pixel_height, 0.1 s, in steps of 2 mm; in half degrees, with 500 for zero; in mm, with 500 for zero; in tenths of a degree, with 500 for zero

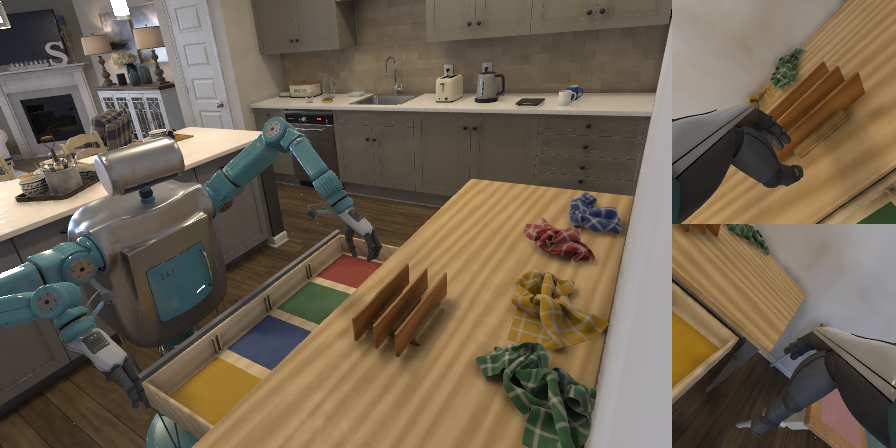R -511 632 653, 0 100 0, 82 0 -58, 96, tips 15 -12 123, 21 106 124, 4 106 125. L 9 610 1067, 1 100 -1, -81 1 58, 36, tips 15 -21 124, 21 -73 125, 4 -73 125. Base. Camera 1616, -5 43 90, 99 11 0

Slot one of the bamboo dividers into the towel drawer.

R123387492500500500500 L362255502500500500501t500500500 B539485501
